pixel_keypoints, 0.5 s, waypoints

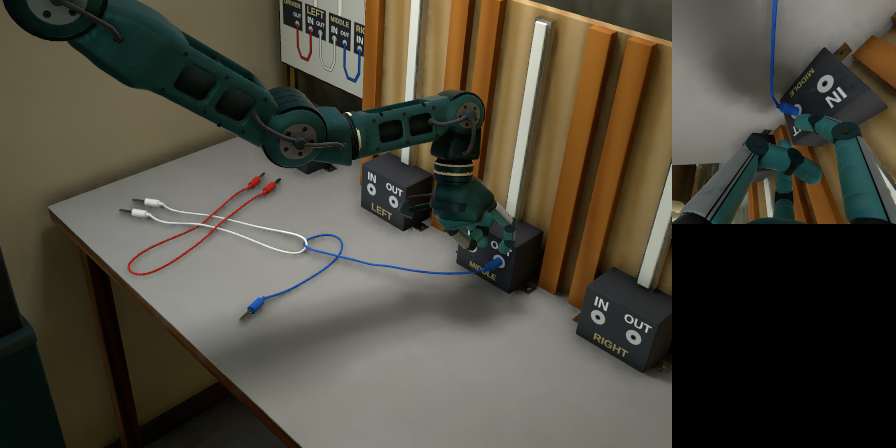R 246 39 1234, 48 66 58, 60 -73 33, 35, tips 0 30 107, 21 12 152, -20 12 153. Base. Camera 1638, 1 -83 -56

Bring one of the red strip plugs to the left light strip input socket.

R624421475641520476661480477t500500500i501500500m500500500 B501500500
